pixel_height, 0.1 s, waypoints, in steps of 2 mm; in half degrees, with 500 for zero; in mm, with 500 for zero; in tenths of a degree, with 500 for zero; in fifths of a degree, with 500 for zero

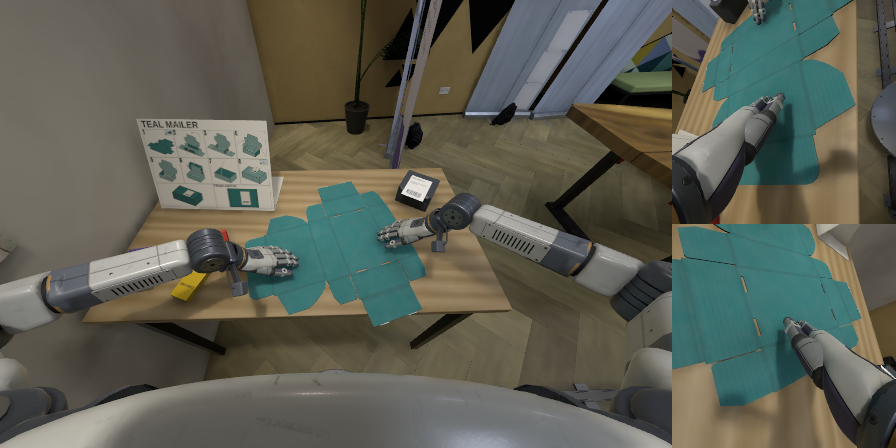R 232 608 373, 18 98 -9, -84 20 50, 30, tips 55 104 74, 27 144 97, 2 153 102, -18 145 97, -40 123 85. L -204 609 273, -15 98 -12, -77 -19 -61, 30, tips 55 -104 75, 27 -143 97, 9 -153 102, -17 -145 97, -40 -123 85. Base. Head 0 52. Camera 1400, 0 79 62, 100 0 0

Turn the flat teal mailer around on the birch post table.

R408250395494499495484i500500500m507483515r500499501l500500500 L263280391495497506485t500500500i500499499m486512511r500500500l500500500 B500500500
